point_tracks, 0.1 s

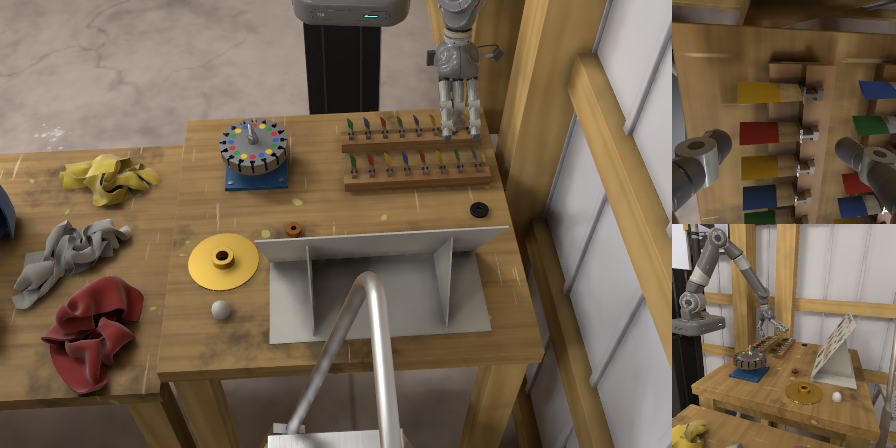R 267 -257 1693, 3 79 61, 3 61 -79, 84, tips 0 -55 176, 30 125 157, 0 53 178, -30 125 157. Base. Camera 1217, -3 -63 -77
0: (455.0, 62.7, 1.620)
1: (448.0, 100.2, 1.735)
2: (454.8, 122.4, 1.652)
3: (0.000, -0.055, 0.176)
4: (0.030, 0.125, 0.157)
5: (0.000, 0.053, 0.178)
6: (-0.030, 0.125, 0.157)
base: (0.000, 0.000, 0.000)

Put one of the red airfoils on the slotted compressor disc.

0: (454.2, 68.1, 1.631)
1: (447.5, 105.5, 1.745)
2: (453.8, 127.3, 1.663)
3: (0.000, -0.053, 0.176)
4: (0.030, 0.125, 0.156)
5: (0.000, 0.051, 0.178)
6: (-0.030, 0.125, 0.156)
